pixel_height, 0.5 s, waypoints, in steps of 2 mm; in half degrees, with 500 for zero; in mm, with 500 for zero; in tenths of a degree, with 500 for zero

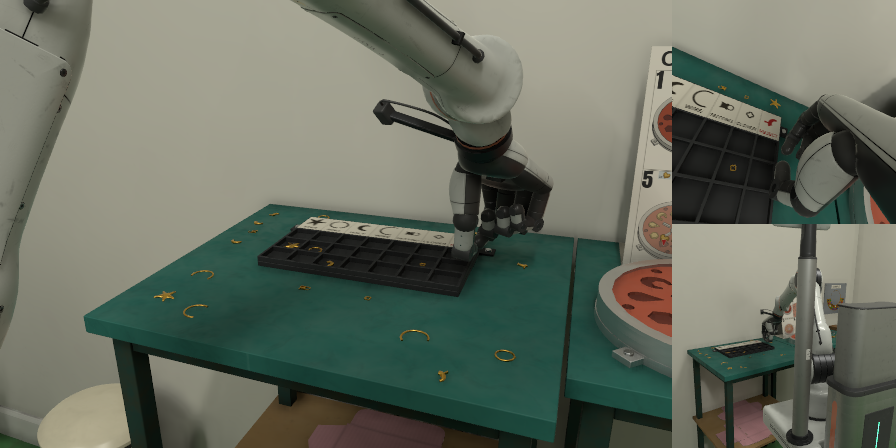R 188 322 750, -6 100 5, 61 0 79, 2, tips 24 49 154, 26 84 157, 9 62 105, -14 57 94, -30 55 84. Base. Camera 1198, -1 34 94, 100 2 0

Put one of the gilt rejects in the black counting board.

R526263432500553499500t500500500i500500500m500500500r500500500l500500500 B500500500
